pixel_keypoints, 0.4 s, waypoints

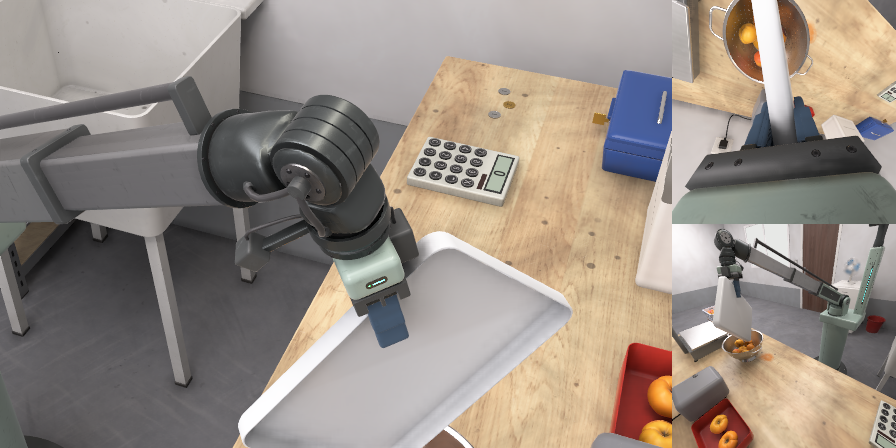R 45 87 849, 25 65 72, -30 -65 70, 29. Camera 1004, 1 -76 -65

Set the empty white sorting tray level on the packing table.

R459322653512475612503469591
